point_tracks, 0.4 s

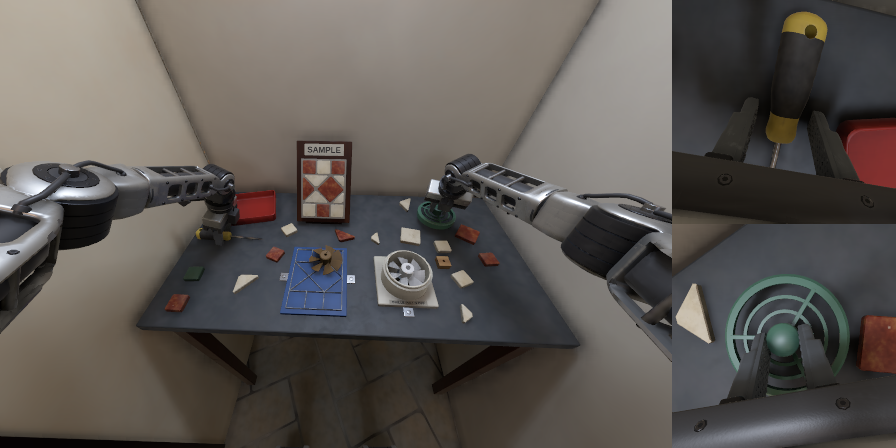R 325 -47 711, 15 37 92, 93 26 -26, 27. L -343 32 684, -28 67 69, 7 -70 71, 46. Base. Head 0 45. Camera 525, 0 -71 -71
0: (449.6, 188.9, 0.601)
1: (429.9, 206.3, 0.717)
2: (445.3, 209.9, 0.705)
10: (219.4, 205.2, 0.601)
11: (227.0, 225.8, 0.708)
12: (217.8, 241.8, 0.661)
base: (0.000, 0.000, 0.000)
head: (-0.001, 0.785)

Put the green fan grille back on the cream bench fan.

0: (457.5, 171.5, 0.563)
1: (436.9, 193.3, 0.678)
2: (450.0, 196.1, 0.668)
10: (211.6, 188.3, 0.562)
11: (220.9, 212.8, 0.668)
12: (210.6, 228.9, 0.621)
